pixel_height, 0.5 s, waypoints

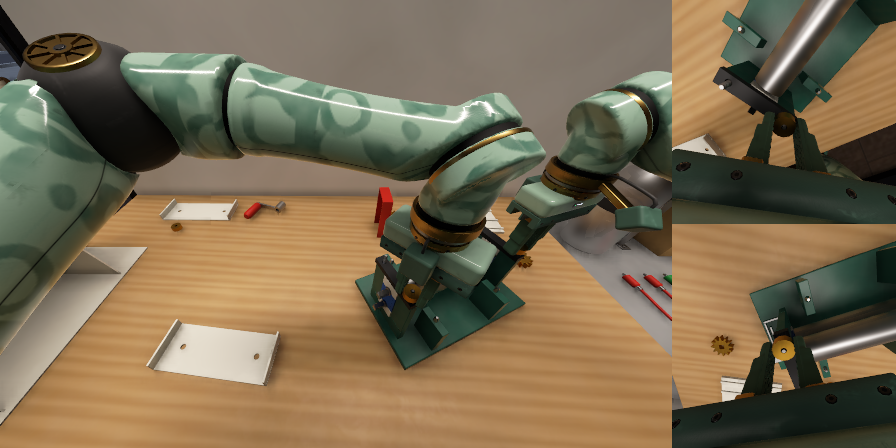R 324 292 267, 1 100 1, -95 1 -31, 23. L 112 293 176, -1 100 -1, 73 0 -68, 23. Base. Head 1 42. Camera 447, 0 67 74, 100 0 0

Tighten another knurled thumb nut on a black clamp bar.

R519244156500498500510 L412289155500498499515 B500500500
